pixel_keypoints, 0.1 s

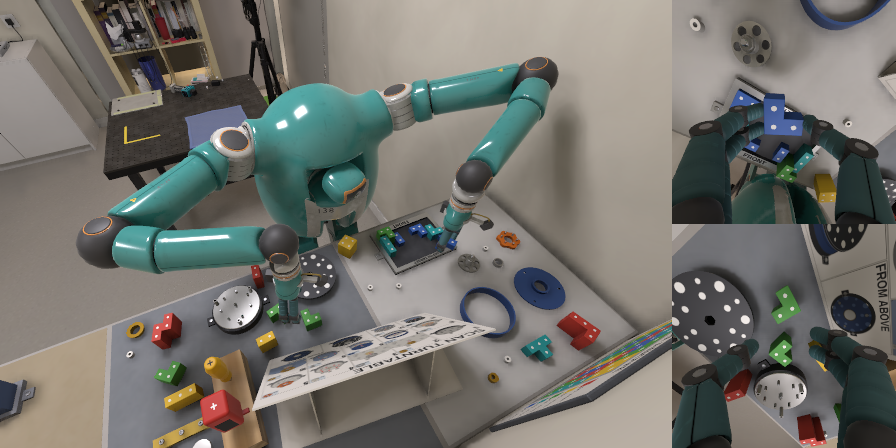R -98 188 727, 2 65 76, -8 76 -65, 56, tips 0 -37 146, 12 36 147, -12 36 147. L 304 48 836, 2 65 76, -59 62 -51, 39, tips 0 28 145, 12 -28 146, -12 -28 146. Base. Camera 787, -2 -64 -76

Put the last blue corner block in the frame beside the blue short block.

R452576500461591503456639497t500499500i500500500m500501500 L617476510599525520611515499t500490497i500509498m500507499 B500500500
